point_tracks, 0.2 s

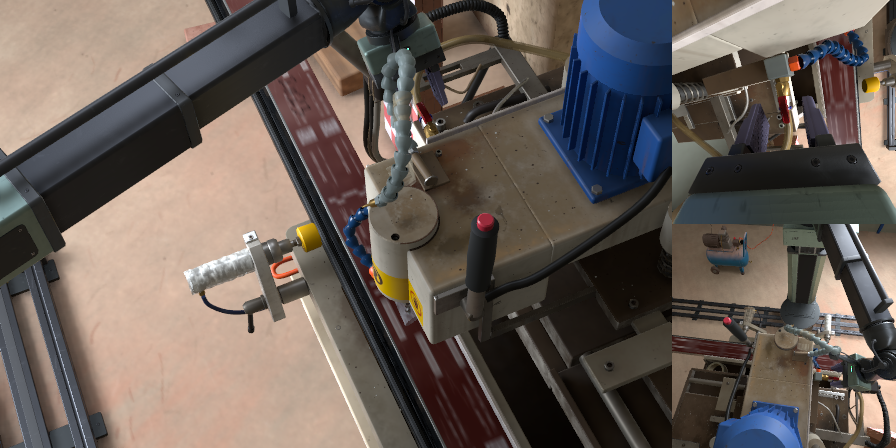R 111 -163 1481, 35 79 51, -92 40 2, 44. Base. Camera 2308, -8 -55 -83
0: (389.1, 19.6, 1.421)
1: (440.8, 89.9, 1.481)
2: (396.5, 109.0, 1.482)
base: (0.000, 0.000, 0.000)

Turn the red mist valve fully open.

0: (379.5, 12.1, 1.426)
1: (435.3, 83.8, 1.475)
2: (390.9, 103.3, 1.480)
